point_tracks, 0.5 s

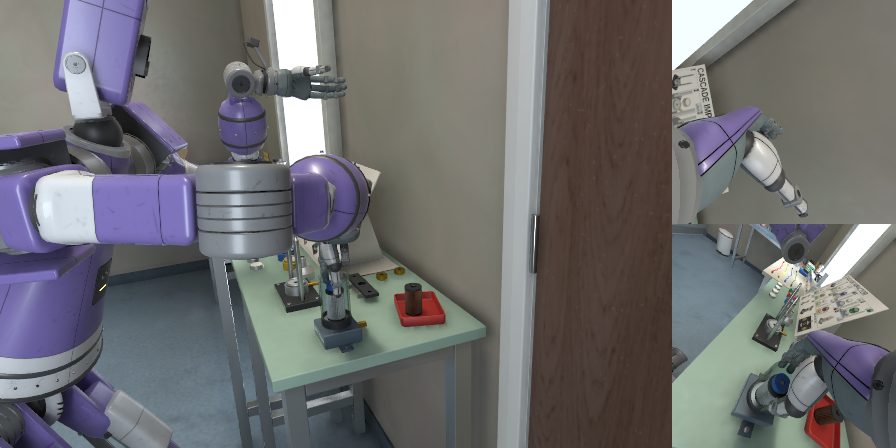R -4 112 882, 8 96 28, -18 -26 95, 50, tips 15 14 125, 25 79 125, 6 79 125, -10 42 56. L -6 -353 1103, 95 -2 -31, -31 1 -95, 96, tips 15 12 123, 21 -106 124, 4 -106 125, -13 -107 122. Base. Camera 473, -8 -96 -28
0: (327.7, 221.7, 0.848)
1: (336.1, 289.2, 0.849)
2: (329.6, 275.2, 0.915)
3: (0.015, 0.014, 0.125)
4: (0.025, 0.079, 0.125)
5: (0.006, 0.079, 0.125)
6: (-0.010, 0.042, 0.056)
10: (286.5, 81.1, 1.140)
11: (324.6, 67.8, 1.048)
12: (339.9, 82.0, 1.158)
13: (0.015, 0.012, 0.123)
14: (0.021, -0.106, 0.124)
15: (0.004, -0.106, 0.125)
16: (-0.013, -0.107, 0.122)
base: (0.000, 0.000, 0.000)

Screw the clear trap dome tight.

0: (327.2, 222.4, 0.849)
1: (325.0, 288.3, 0.859)
2: (339.1, 277.3, 0.904)
3: (0.018, 0.054, 0.113)
4: (0.022, 0.058, 0.122)
5: (0.006, 0.059, 0.120)
10: (286.6, 81.1, 1.140)
11: (324.7, 67.9, 1.048)
12: (340.0, 82.1, 1.158)
